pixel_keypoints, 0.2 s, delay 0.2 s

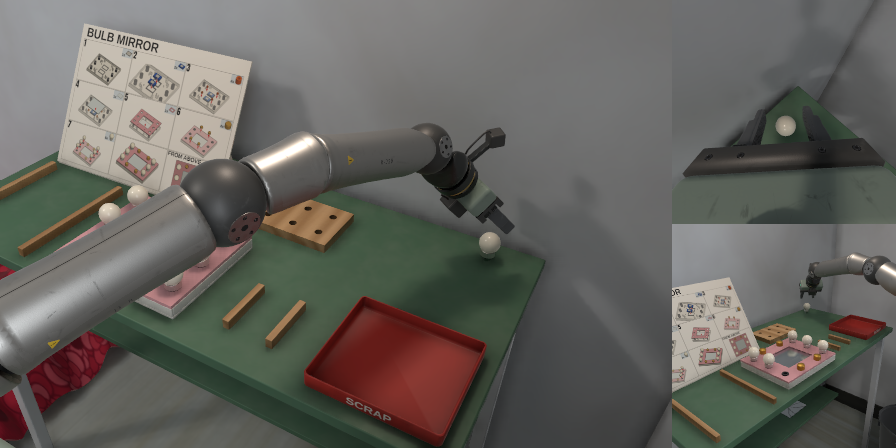R 277 -14 1075, 63 45 63, 36 55 -75, 53. Base. Camera 702, 3 -81 -58

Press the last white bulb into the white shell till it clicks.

R618465523
